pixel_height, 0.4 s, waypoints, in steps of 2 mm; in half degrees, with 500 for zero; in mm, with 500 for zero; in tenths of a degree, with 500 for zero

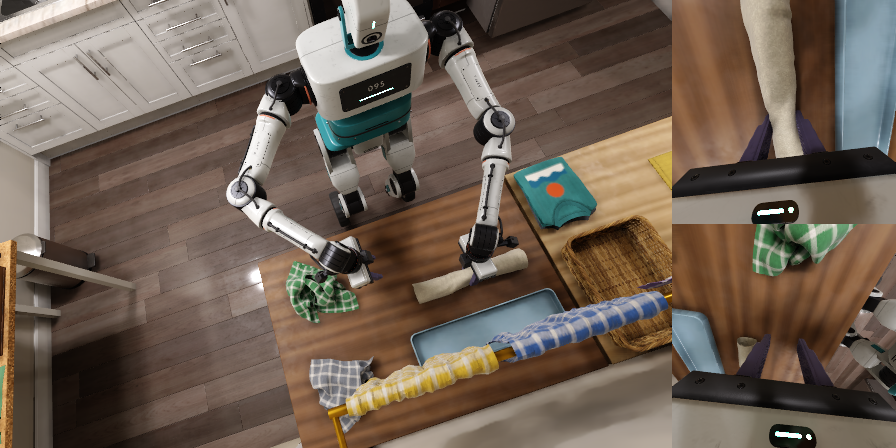R -34 1055 244, 32 94 11, -31 0 95, 50. L 260 1153 233, 5 98 -17, 30 -17 -94, 40. Base. Camera 1976, -13 93 34, 99 14 0

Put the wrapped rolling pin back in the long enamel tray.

R373267460500500500500 L470273420500500500495 B500500500
